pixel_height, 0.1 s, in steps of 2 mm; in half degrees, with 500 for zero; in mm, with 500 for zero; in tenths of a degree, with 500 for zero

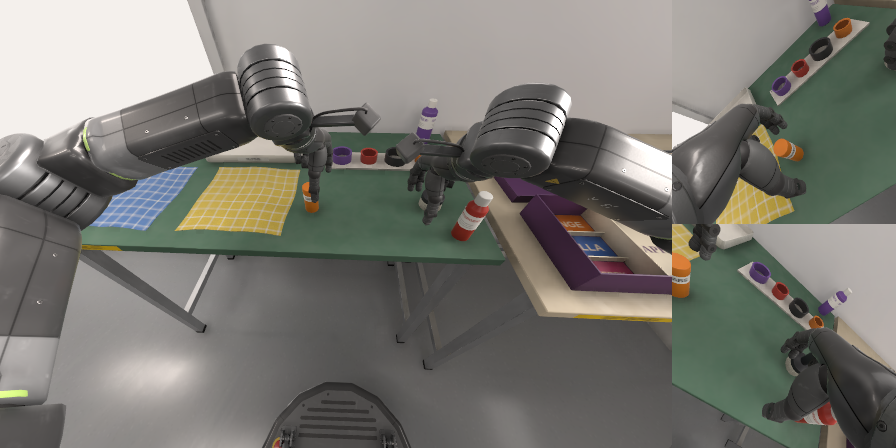R 169 309 329, -1 100 1, -1 -1 100, 78, tips 15 1 124, 24 93 125, 6 93 125, -10 40 66, -21 39 60. L -34 288 369, 0 100 1, -16 1 -99, 78, tips 15 0 125, 24 -94 125, 6 -93 125, -10 -40 66, -21 -39 59. Base. Camera 1270, 0 75 66, 100 1 0

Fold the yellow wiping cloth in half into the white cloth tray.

R421200481500500500501t500500500i500500500m500500500r500500500l500500500 L320179491500500500501t500500500i500500500m500500500r500500500l500500500 B501504500
